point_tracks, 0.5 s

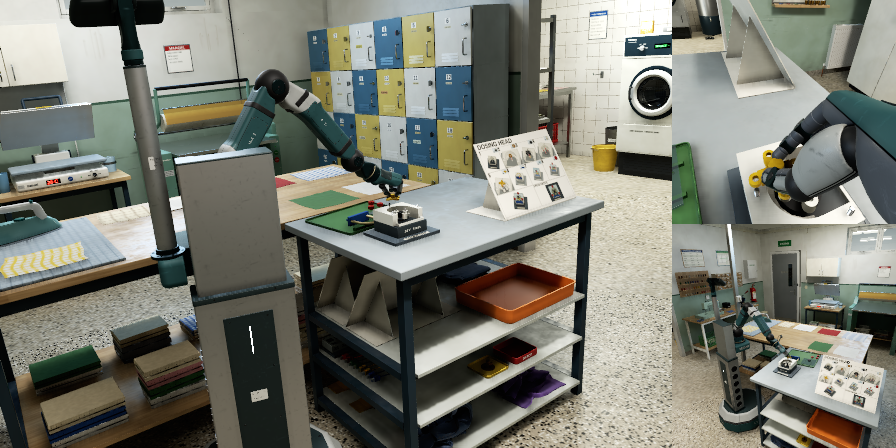R 199 -104 1935, 16 57 81, 99 -5 -16, 4, tips 16 33 124, 16 59 125, 7 45 62. Base. Camera 624, -8 -95 -29
0: (389.1, 170.9, 1.838)
1: (388.6, 193.3, 1.937)
2: (395.3, 192.9, 1.933)
3: (0.016, 0.033, 0.124)
4: (0.016, 0.059, 0.125)
5: (0.007, 0.045, 0.062)
base: (0.000, 0.000, 0.000)

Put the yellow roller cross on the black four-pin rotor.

0: (395.0, 180.3, 1.817)
1: (396.0, 202.3, 1.915)
2: (401.9, 202.0, 1.910)
3: (0.016, 0.043, 0.121)
4: (0.018, 0.048, 0.122)
